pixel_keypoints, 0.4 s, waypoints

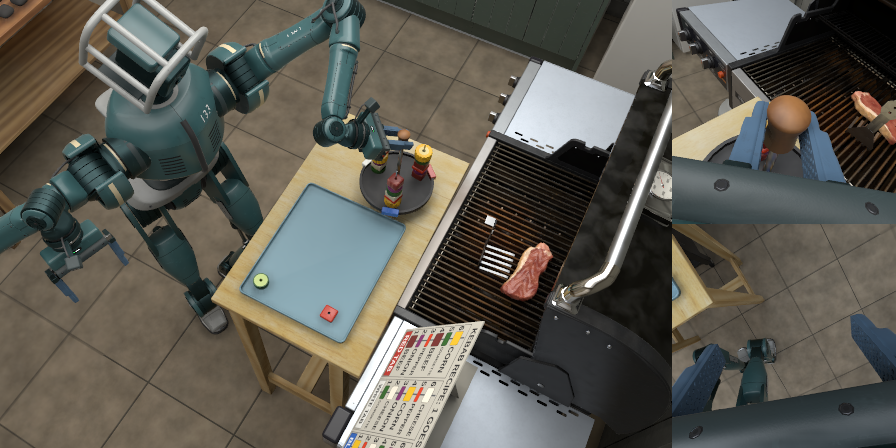R -490 110 1278, 20 66 73, -72 60 -35, 110. L 169 -206 1508, 88 2 47, 24 84 -48, 28. Base. Camera 1453, 0 -49 -87

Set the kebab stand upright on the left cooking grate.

R232523500288549500235608500 L525365497569376501566366493 B510539427
